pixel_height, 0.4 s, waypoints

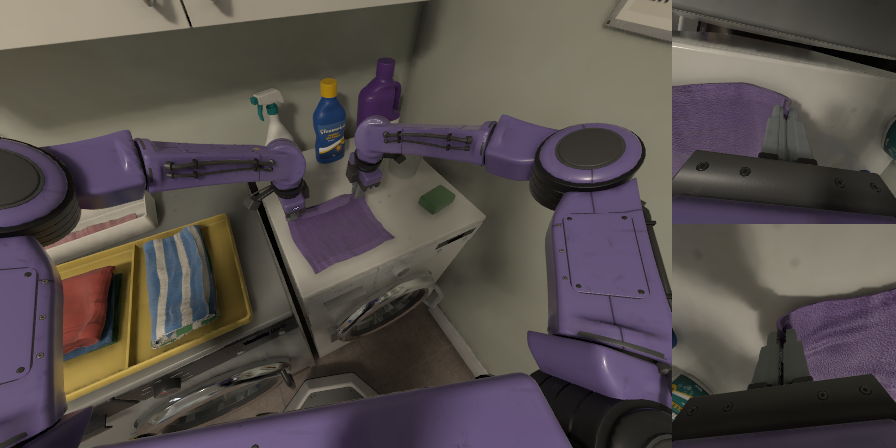R 65 501 510, -9 98 18, 41 20 -89, 8. L -119 502 423, -8 98 18, -41 -20 89, 5. Base. Head -8 52. Camera 565, 0 79 61, 100 0 0

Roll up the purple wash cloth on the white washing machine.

R357191063505500502500 L291214062505500502498 B500500501 E501500
